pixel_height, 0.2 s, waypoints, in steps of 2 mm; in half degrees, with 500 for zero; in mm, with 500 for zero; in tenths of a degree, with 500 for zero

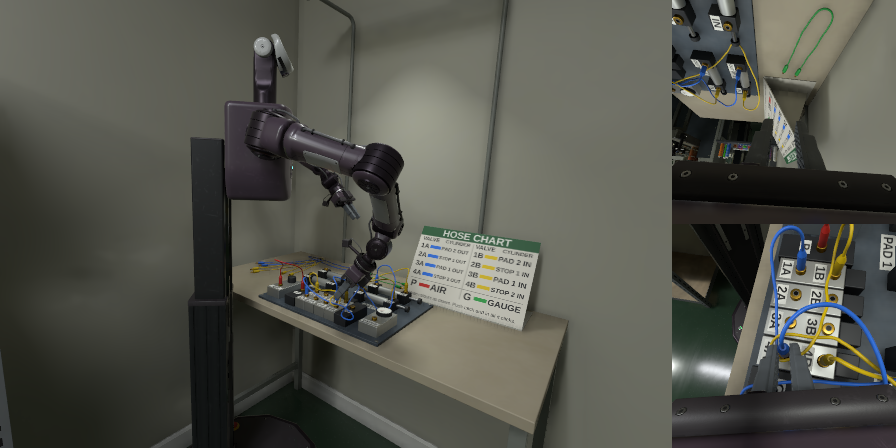R 27 399 1037, -53 81 24, 41 0 91, 12. L 93 212 1491, 57 71 -41, 59 -1 80, 24. Base. Camera 1339, 1 16 99, 100 -4 0

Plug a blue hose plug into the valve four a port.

R339293470500500500489 L354215564500500500500 B500500500
